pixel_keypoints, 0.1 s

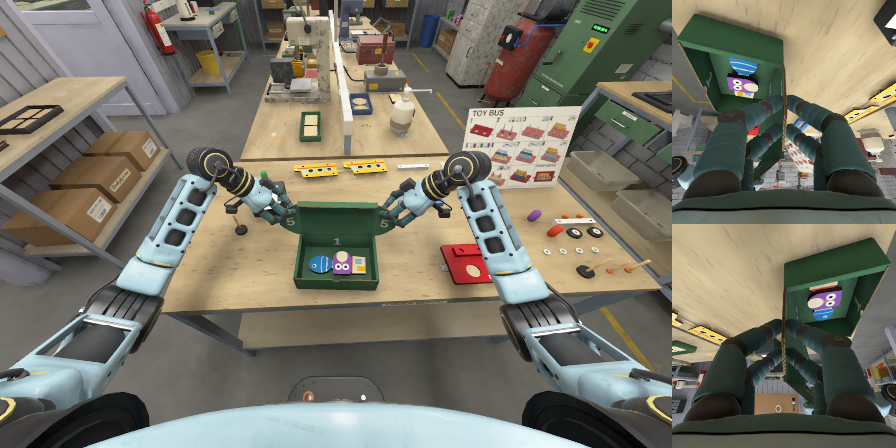R 143 -26 607, -52 38 77, -30 76 -58, 0, tips 19 -6 131, 19 7 130, -19 7 131, -19 -7 131. L -135 -32 612, 52 39 76, -26 -77 58, 0, tips 19 7 131, 19 -7 131, -19 -8 130, -19 7 130. Base. Head 0 52. Camera 1495, 0 -62 -79

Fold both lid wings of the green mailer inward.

R585465473551486488548492488t500510496i500486493m500484492r500515492 L415460476449483488452489488t500490496i500516492m500515492r500487493 B500500500 E500500
